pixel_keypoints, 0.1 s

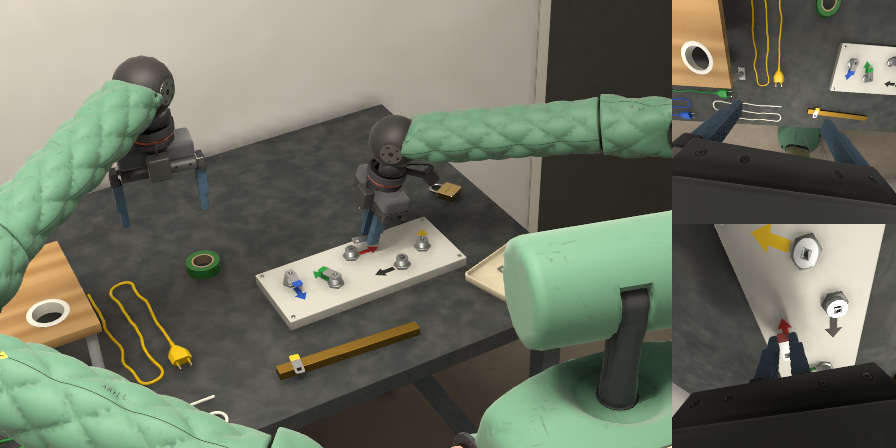R 62 18 2015, -18 75 63, 44 64 -63, 15. L -259 -22 1690, 6 81 58, 95 -22 22, 110. Camera 2046, -6 -81 -58

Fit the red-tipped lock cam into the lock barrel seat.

R546439500530511498534522502 L317375500
